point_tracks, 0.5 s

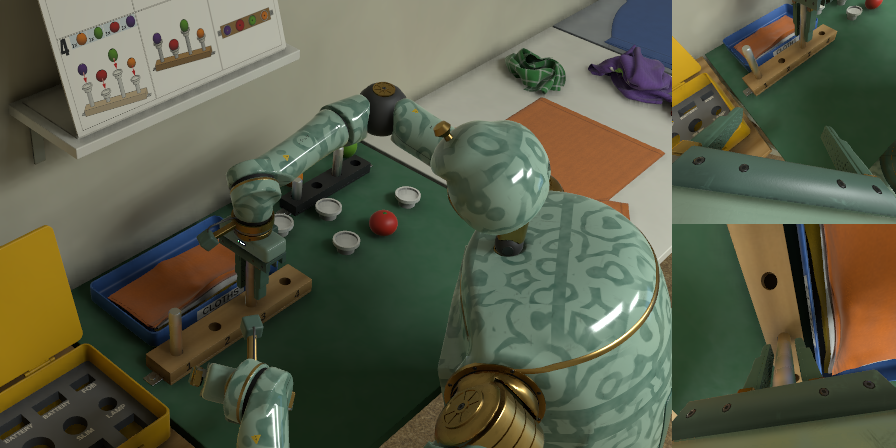R -143 105 1673, -7 79 60, -75 -44 50, 31. L -141 230 1402, -23 10 97, 94 27 19, 110. Base. Camera 1172, 7 -79 -60
0: (251.6, 228.7, 1.600)
1: (261.2, 291.8, 1.660)
2: (240.1, 277.6, 1.686)
10: (247.6, 390.1, 1.286)
11: (279.2, 395.2, 1.415)
12: (191.3, 373.8, 1.390)
base: (0.000, 0.000, 0.000)

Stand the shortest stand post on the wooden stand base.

0: (251.8, 213.8, 1.582)
1: (263.5, 279.5, 1.639)
2: (238.2, 262.8, 1.669)
10: (247.4, 389.9, 1.286)
11: (279.1, 395.1, 1.415)
12: (190.9, 373.5, 1.390)
